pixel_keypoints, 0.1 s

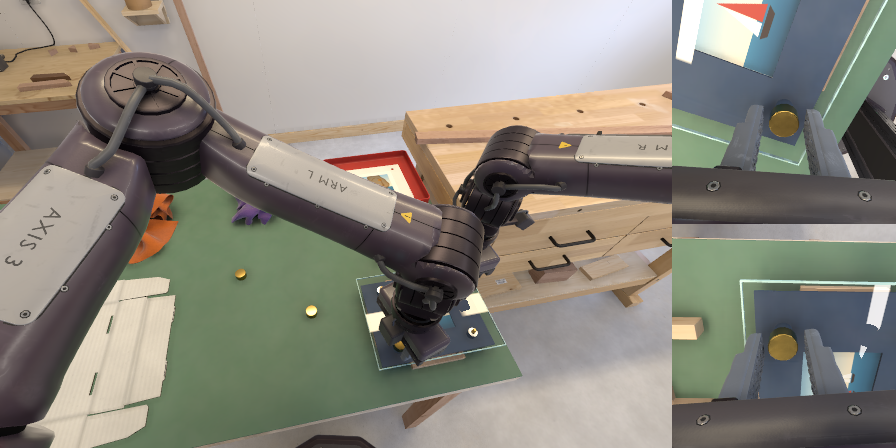R 226 98 624, 0 64 77, 29 73 -62, 32. L 110 202 538, 0 64 77, 45 68 -57, 32. Base. Head 2 50. Camera 602, 0 -64 -77

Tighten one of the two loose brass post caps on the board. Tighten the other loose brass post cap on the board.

R632517499601561493624584508 L576631498577688510550662489 B500500500
